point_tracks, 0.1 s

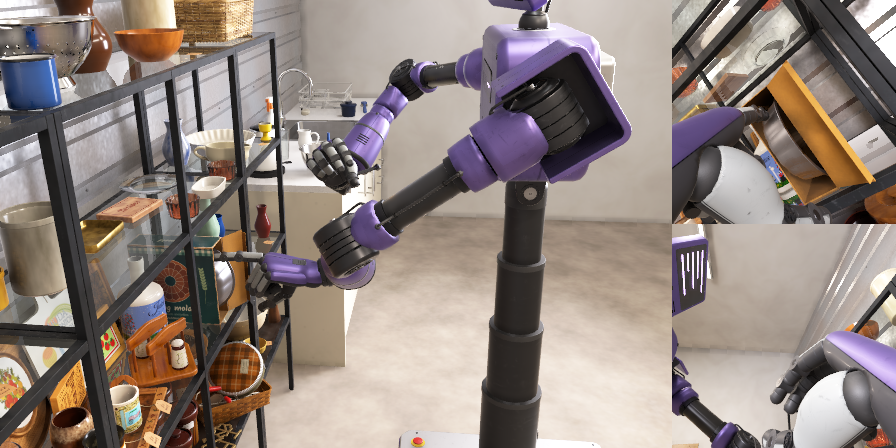R 39 -153 1913, 23 42 -87, -45 -75 -48, 39, tips 26 49 217, 42 115 219, 11 115 219, -17 70 116, -38 68 104. L -260 232 1941, -67 70 26, 74 60 29, 103, tips 59 -30 218, 48 -248 174, 9 -70 112, -17 -66 102, -39 -65 96. Camera 983, -2 -93 -36
0: (338.5, 158.2, 2.018)
1: (352.4, 179.6, 1.927)
2: (343.7, 163.8, 1.899)
3: (0.026, 0.049, 0.217)
4: (0.042, 0.115, 0.219)
5: (0.011, 0.115, 0.219)
6: (-0.017, 0.070, 0.116)
7: (-0.038, 0.068, 0.104)
10: (274.6, 272.6, 1.911)
11: (264.9, 310.9, 1.959)
12: (233.1, 287.9, 1.924)
13: (0.059, -0.030, 0.218)
14: (0.048, -0.248, 0.174)
15: (0.009, -0.070, 0.112)
16: (-0.017, -0.066, 0.102)
17: (-0.039, -0.065, 0.096)

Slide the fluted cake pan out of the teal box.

0: (335.3, 162.2, 2.032)
1: (347.9, 181.6, 1.936)
2: (336.5, 167.0, 1.912)
3: (0.026, 0.048, 0.217)
7: (-0.037, 0.069, 0.105)
10: (268.9, 267.3, 1.907)
11: (258.2, 306.0, 1.952)
12: (227.3, 282.3, 1.918)
14: (0.047, -0.246, 0.174)
15: (0.009, -0.070, 0.113)
16: (-0.017, -0.066, 0.103)
17: (-0.038, -0.065, 0.096)
